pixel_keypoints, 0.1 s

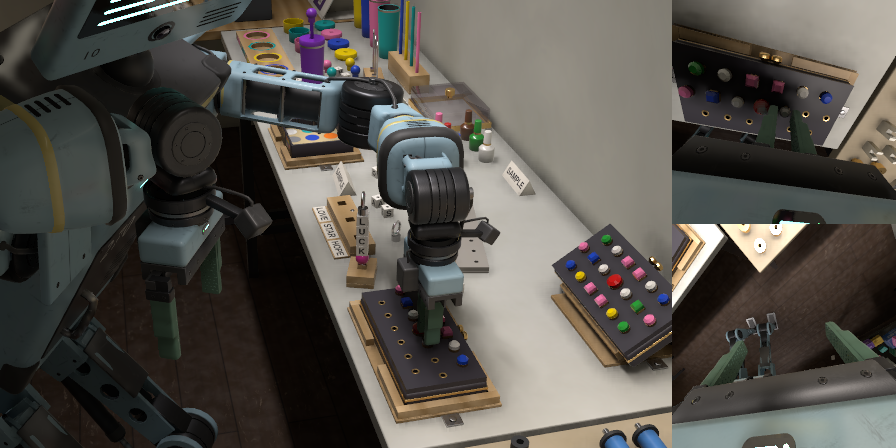R -152 94 980, 0 87 50, -24 48 -84, 110. L 127 145 1277, 0 87 50, 23 48 -84, 19. Base. Camera 827, 0 -87 -50

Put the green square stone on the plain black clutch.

R346483500 L597520512597644510588617513 B500500500
